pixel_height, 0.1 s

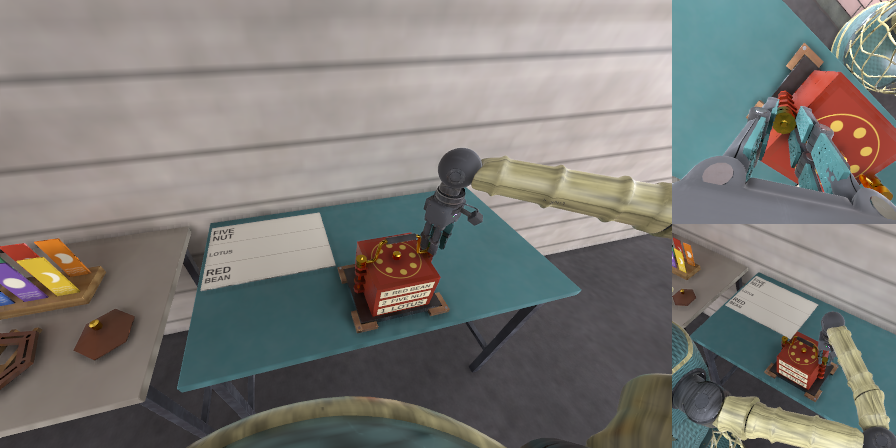R 270 508 499, 0 100 0, -81 0 -59, 25. Base. Head -10 41. Camera 697, 0 66 75, 100 0 0

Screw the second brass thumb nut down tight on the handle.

R432241189501551500475 B500500500 E501500
